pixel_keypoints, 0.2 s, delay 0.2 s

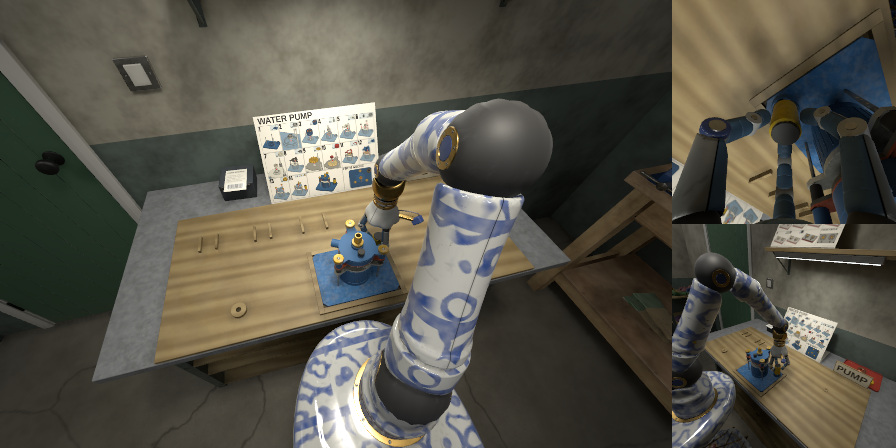R 123 40 775, 0 64 77, -77 49 -40, 36, tips 0 -26 146, 25 15 146, -20 13 146. Base. Camera 704, 0 -64 -77

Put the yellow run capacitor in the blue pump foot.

R546476497548509500533527494t500494500i503501500m493503500 B500500500
